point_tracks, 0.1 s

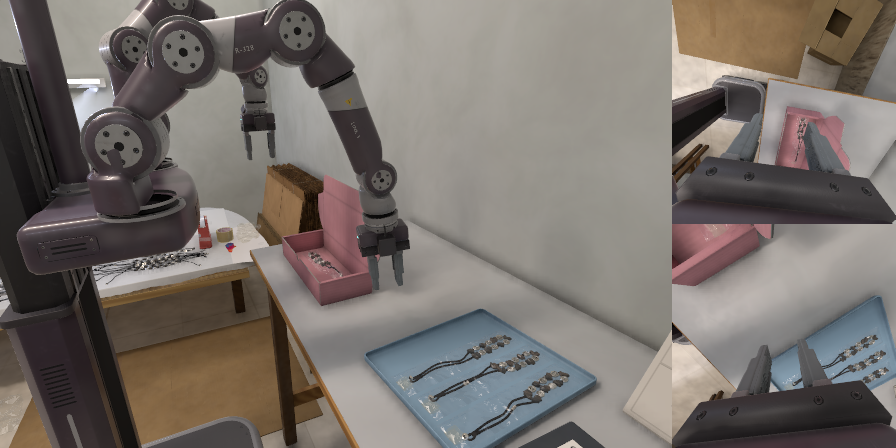R 105 115 788, 14 92 38, 98 -17 4, 38. L -231 -213 1171, 3 94 34, 92 -16 36, 58. Base. Camera 503, -3 -94 -34
0: (380.3, 225.8, 0.743)
1: (372.2, 281.2, 0.787)
2: (399.6, 276.3, 0.789)
10: (256.1, 113.2, 1.131)
11: (272.4, 152.5, 1.185)
12: (247.1, 154.9, 1.157)
base: (0.000, 0.000, 0.000)

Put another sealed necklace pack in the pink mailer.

0: (391.0, 230.7, 0.719)
1: (381.0, 286.5, 0.766)
2: (410.3, 285.3, 0.756)
10: (256.0, 113.2, 1.131)
11: (272.3, 152.5, 1.185)
12: (247.1, 154.9, 1.157)
